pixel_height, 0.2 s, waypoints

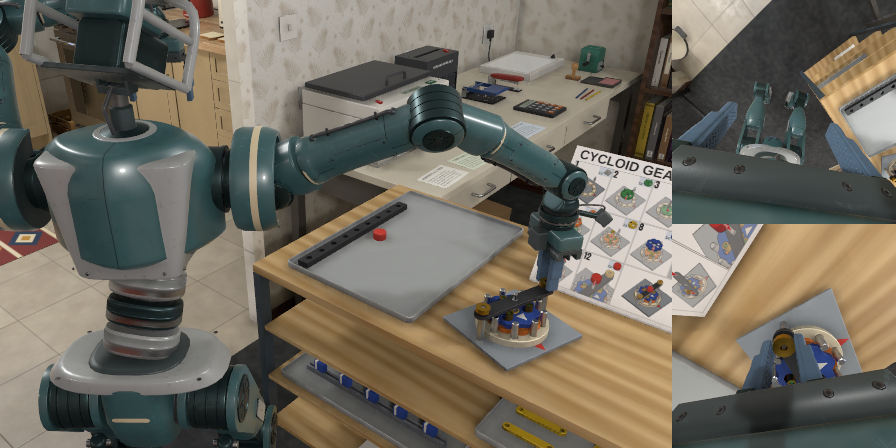R 396 691 1055, -1 100 -1, 24 0 -97, 26. L -373 409 1346, 0 100 0, 100 0 -2, 110. Base. Camera 780, -1 47 88, 100 1 0

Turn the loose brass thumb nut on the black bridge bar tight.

R546278089499603499474 L160094372 B500500500
